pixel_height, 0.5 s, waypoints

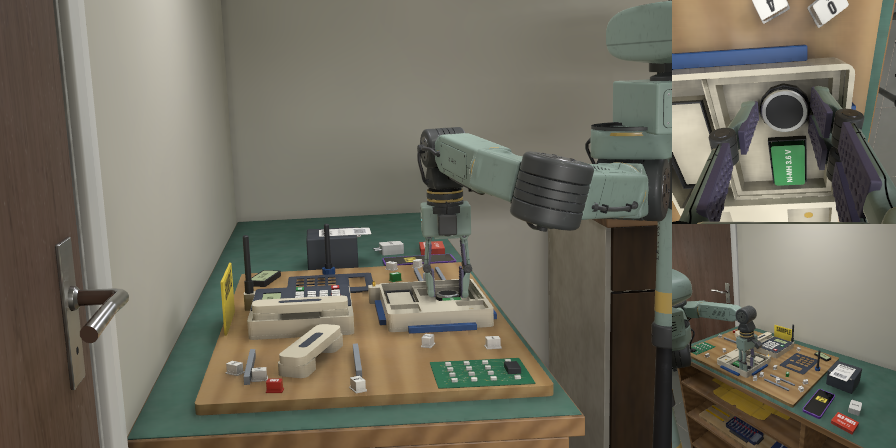R 179 390 1478, 0 100 0, 100 0 -4, 44. Base. Camera 436, -1 18 98, 100 5 0

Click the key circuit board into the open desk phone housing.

R447271072500492500480
